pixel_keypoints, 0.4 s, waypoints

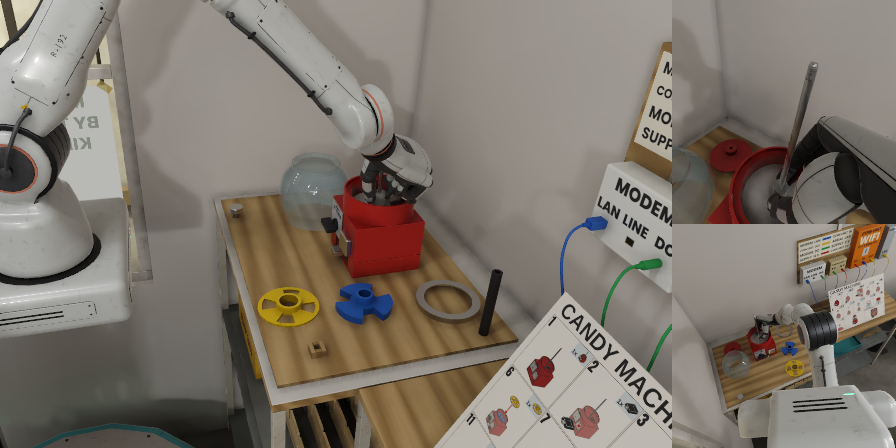R 90 -61 1185, -23 58 78, 89 -20 41, 7, tips 21 46 176, 22 85 178, 10 64 89, -14 61 79, -31 60 72. Base. Camera 701, 5 -86 -51

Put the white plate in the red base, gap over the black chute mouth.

R562394500537455499551451501t500494500i499507500m500499502r500499502l500499502 B500500500
